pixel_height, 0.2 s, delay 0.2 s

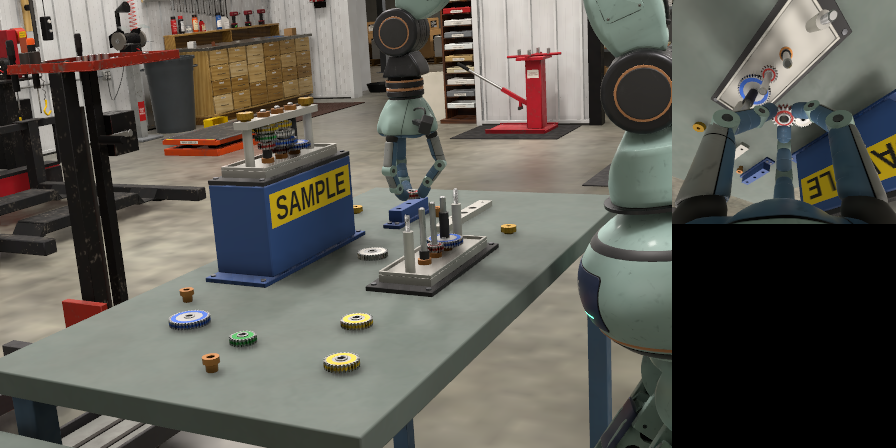R 97 310 1491, 0 100 0, -96 0 26, 19, tips 0 -17 146, 15 9 146, -15 9 146. Base. Camera 438, -2 23 97, 100 8 0

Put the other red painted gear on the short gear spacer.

R412185140499439500485t500516492i481489489m520488488 B500500500
